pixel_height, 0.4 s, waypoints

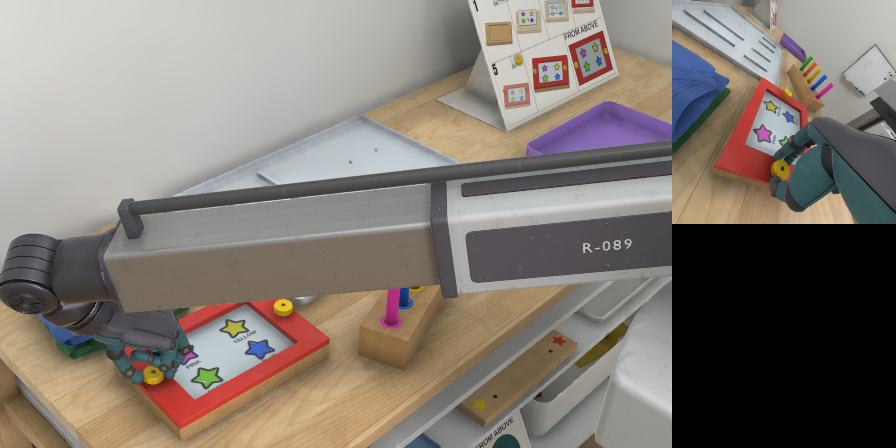R -212 788 815, 2 100 0, 90 -2 43, 22, tips 14 30 122, 25 65 123, 7 68 123, -8 28 64, -17 31 56. Base. Camera 842, 2 56 83, 100 -3 0

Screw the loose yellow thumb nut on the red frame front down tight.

R149365060499427501511t500494500i499509500m500506500r500501503l500500502 B500500500
